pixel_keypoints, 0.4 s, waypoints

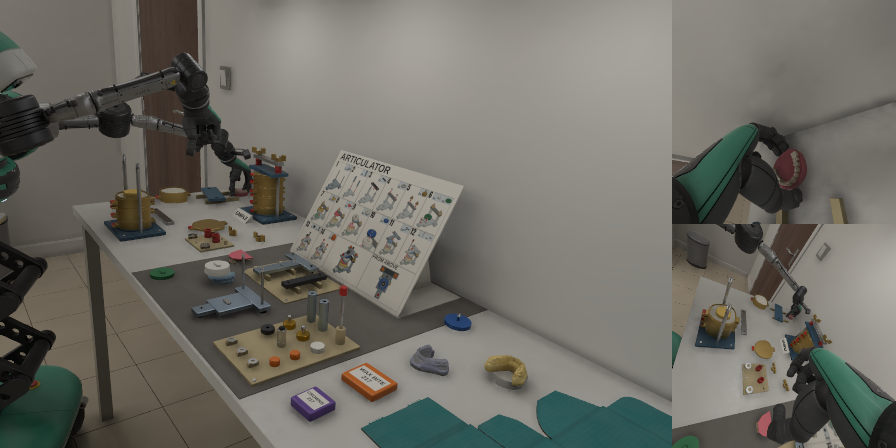R -329 -160 1241, -7 95 32, -2 -32 95, 26, tips 17 18 107, 16 76 107, 6 44 74, -10 40 66, -22 39 59. L -349 -120 1918, -14 92 36, -49 25 -83, 58, tips 15 -10 125, 24 -84 126, 6 -82 125, -10 -40 66, -21 -39 60. Base. Camera 513, 6 -95 -31

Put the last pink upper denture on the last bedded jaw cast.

R359319500357400497362394503t500501500i500500500m500500500l500500499 L406401500397452503409447497t500495500i500507500m500508500r500500500l500500500 B500500500
